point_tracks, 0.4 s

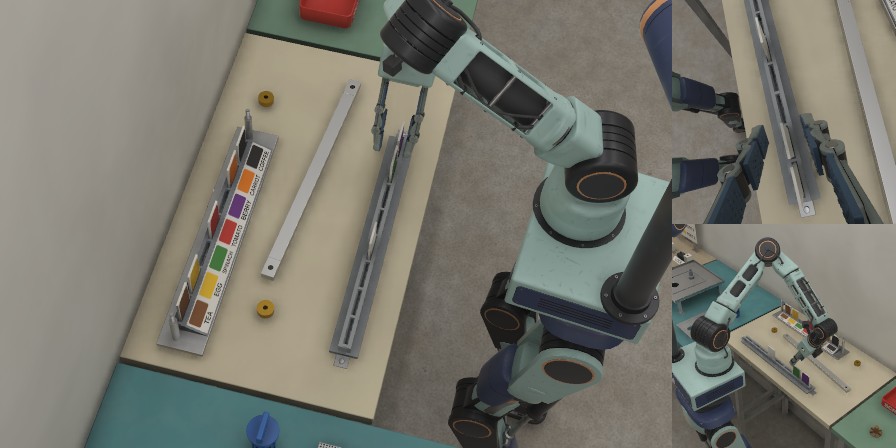R 103 -147 1984, -15 86 48, -97 -23 10, 41. Base. Camera 2585, 3 -52 -85
0: (405.4, 77.1, 1.926)
1: (409.8, 143.6, 1.980)
2: (376.3, 136.0, 1.987)
base: (0.000, 0.000, 0.000)

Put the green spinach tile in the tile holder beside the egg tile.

0: (406.7, 76.1, 1.927)
1: (411.5, 142.4, 1.982)
2: (378.0, 135.0, 1.989)
